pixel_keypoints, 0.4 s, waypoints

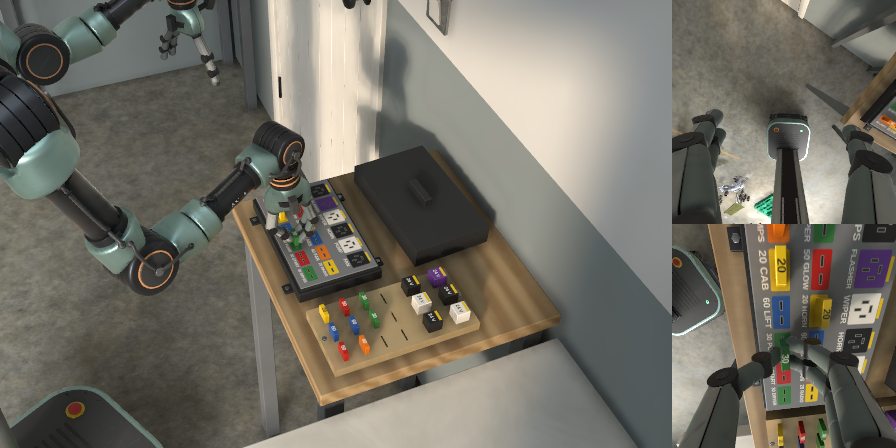R -82 21 1674, 8 68 73, 91 -34 22, 2, tips 0 -9 144, 12 10 146, -12 9 146. L -306 -336 1806, -1 70 71, 75 47 -46, 126, tips 0 75 145, 12 -74 147, -12 -74 147. Base. Camera 1243, 1 -70 -71

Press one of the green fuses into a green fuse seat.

R450457505453523505460518504t500538471i500468480m500465478 L349187500 B500500500
